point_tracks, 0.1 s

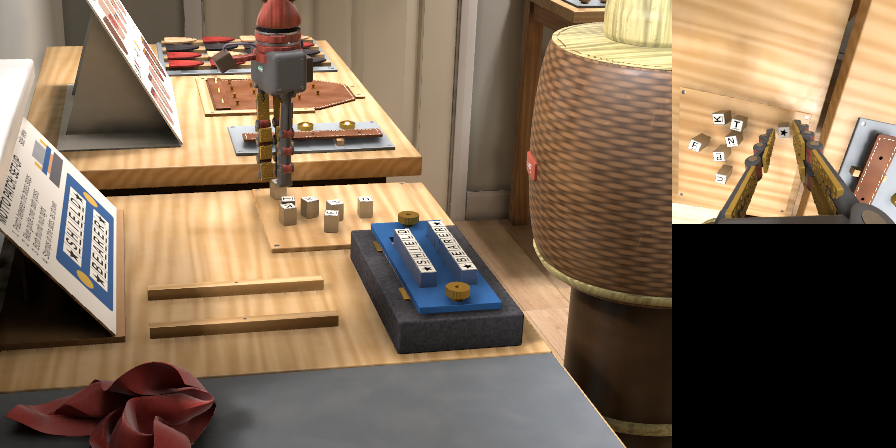R -82 -80 1621, -1 93 36, -42 -33 84, 28. Camera 555, 1 -93 -36
0: (277.5, 87.0, 1.578)
1: (284.6, 172.8, 1.601)
2: (272.0, 163.0, 1.642)

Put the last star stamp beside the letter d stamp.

0: (277.0, 90.6, 1.579)
1: (282.2, 174.7, 1.609)
2: (273.4, 167.9, 1.637)
